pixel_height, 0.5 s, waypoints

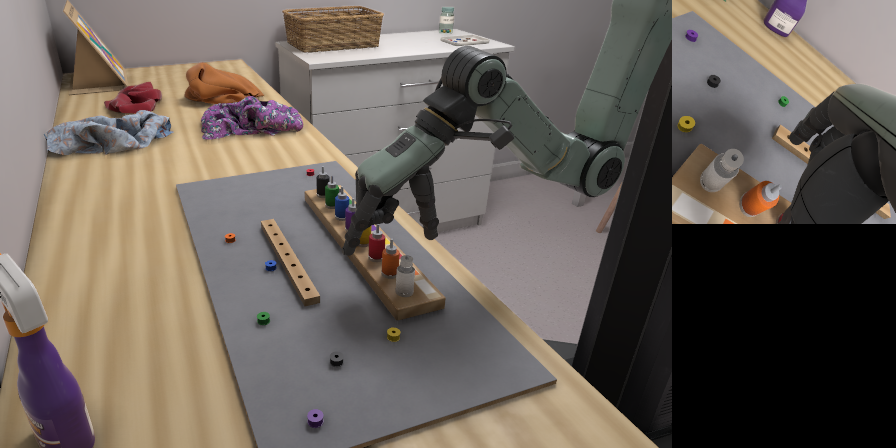R 82 418 713, -2 100 0, -93 -2 -36, 82, tips 19 -13 147, 19 125 148, 7 53 90, -13 48 80. Camera 512, 0 48 88, 100 0 0

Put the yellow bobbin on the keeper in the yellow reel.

R391227115499502499499t500500500i500500500m500500500r500500499
